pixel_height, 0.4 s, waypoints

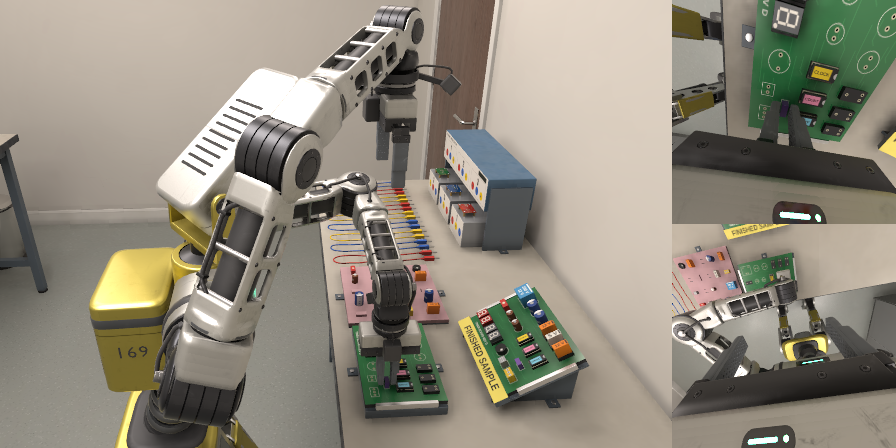R 89 317 822, 0 100 0, 12 0 -99, 110. L 107 756 815, 1 100 0, 100 -1 7, 14. Base. Camera 793, 0 46 89, 100 -1 0

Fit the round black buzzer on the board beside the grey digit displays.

R389165476 L389357059500499500500 B500500500
